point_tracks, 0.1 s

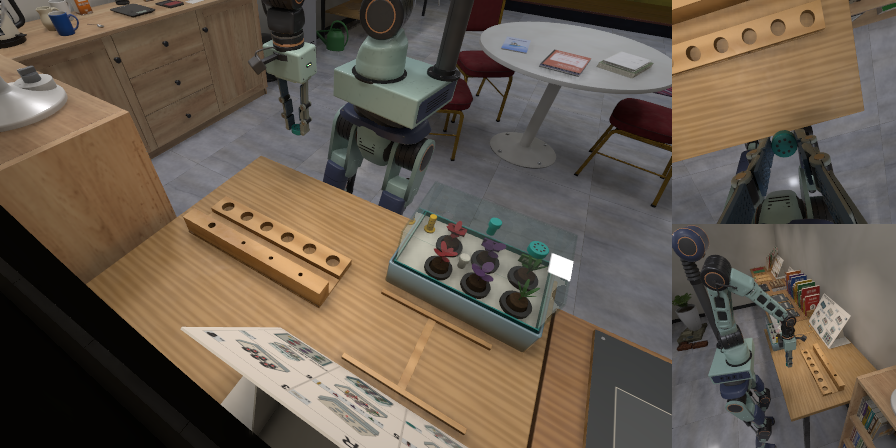R -95 -248 816, 0 64 77, -84 -41 35, 32. Camera 644, 3 -69 -73
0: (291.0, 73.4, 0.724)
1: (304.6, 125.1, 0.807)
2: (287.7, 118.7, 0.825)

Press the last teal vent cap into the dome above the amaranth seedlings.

0: (308.9, 80.8, 0.701)
1: (319.5, 132.4, 0.786)
2: (305.7, 127.3, 0.800)
